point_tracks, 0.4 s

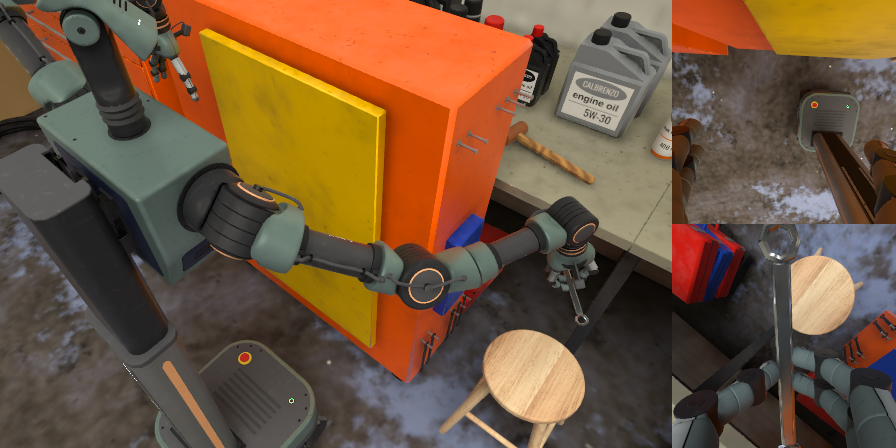R 523 127 1082, 35 57 74, -94 21 28, 6, tips 0 -11 144, 12 13 146, -12 13 146. L -406 -353 1232, 4 67 74, 75 47 -46, 126, tips 0 75 145, 12 -74 147, -12 -74 147. Camera 1844, -4 -67 -74
0: (569.7, 251.7, 0.993)
1: (575.7, 278.9, 1.078)
2: (563.0, 281.0, 1.085)
3: (0.000, -0.011, 0.144)
4: (0.012, 0.013, 0.146)
5: (-0.012, 0.013, 0.146)
10: (161.1, 39.0, 1.143)
11: (192.9, 94.0, 1.198)
12: (158.7, 74.4, 1.266)
13: (0.000, 0.075, 0.145)
14: (0.012, -0.074, 0.147)
15: (-0.012, -0.074, 0.147)

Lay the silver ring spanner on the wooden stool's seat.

0: (565.1, 260.5, 1.014)
1: (569.8, 286.7, 1.100)
2: (560.4, 288.2, 1.106)
3: (0.000, 0.015, 0.129)
4: (0.012, -0.013, 0.132)
5: (-0.012, -0.012, 0.134)
10: (164.9, 50.8, 1.165)
11: (196.1, 104.3, 1.220)
12: (162.3, 84.4, 1.288)
